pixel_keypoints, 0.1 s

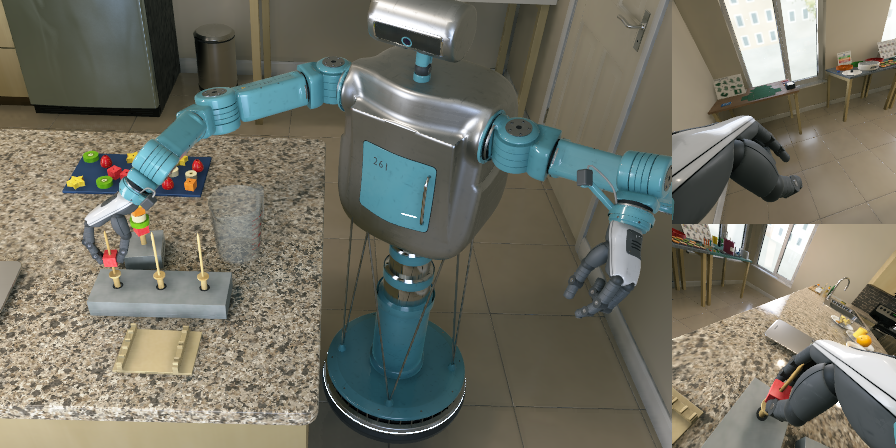R -455 65 1298, -3 92 39, -100 -1 -5, 21, tips 16 27 124, 22 62 126, 4 64 125. L 373 120 1001, -53 70 48, -12 -62 78, 14, tips 15 -27 124, 15 -67 125, 7 -44 74. Base. Camera 991, 4 -78 -62

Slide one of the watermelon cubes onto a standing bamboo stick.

R271479512284560512270560512t502508498i499495498m500498499 L796535500734600501744627498t500500500i500501500m500500500 B500500500
